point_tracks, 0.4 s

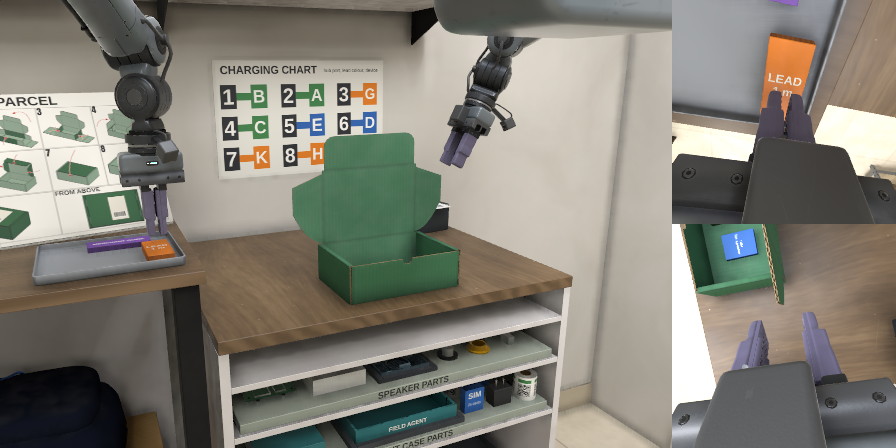R 263 -144 1269, -42 91 3, -39 -21 89, 35. L -294 4 923, 1 97 25, 91 -12 40, 7. Base. Camera 414, -1 -97 -25
0: (474.5, 110.4, 1.265)
1: (458.8, 160.4, 1.245)
2: (444.7, 157.7, 1.294)
10: (148.6, 152.3, 0.893)
11: (164.2, 224.6, 0.928)
12: (147.1, 226.5, 0.918)
base: (0.000, 0.000, 0.000)

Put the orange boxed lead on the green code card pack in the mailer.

10: (150.0, 162.9, 0.897)
11: (165.4, 234.4, 0.933)
12: (148.5, 236.5, 0.922)
